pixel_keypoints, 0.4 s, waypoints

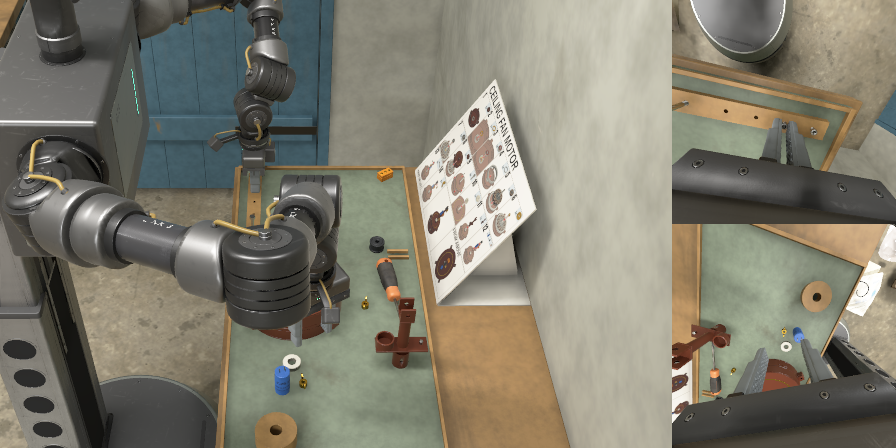R -40 175 1394, -4 72 69, -84 35 -41, 46. L -181 -88 1916, -4 73 69, -4 -69 72, 8. Base. Camera 1294, 4 -73 -69

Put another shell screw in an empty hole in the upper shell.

R476584500 L418373497419431496419441498
